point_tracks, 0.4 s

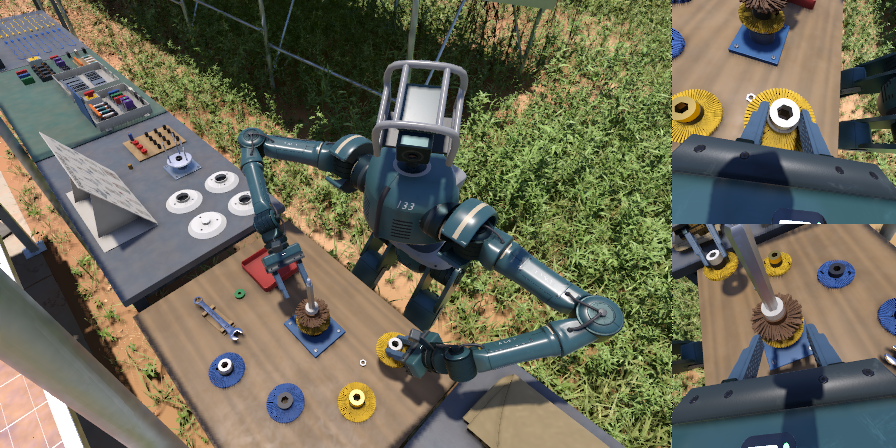R -113 186 1101, 41 91 0, -85 38 -36, 58. L 159 324 1023, -56 7 83, 68 -53 50, 40. Base. Camera 1836, -2 -70 -72
0: (278.4, 249.6, 1.101)
1: (307.5, 281.8, 1.115)
2: (283.3, 294.0, 1.087)
10: (429.0, 354.4, 0.924)
11: (401.6, 337.2, 1.038)
12: (387.9, 352.8, 1.008)
base: (0.000, 0.000, 0.000)

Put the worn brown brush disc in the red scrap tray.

0: (285.7, 255.7, 1.089)
1: (315.8, 287.4, 1.105)
2: (291.9, 300.5, 1.076)
10: (429.7, 363.6, 0.948)
11: (402.2, 347.0, 1.061)
12: (390.9, 359.9, 1.036)
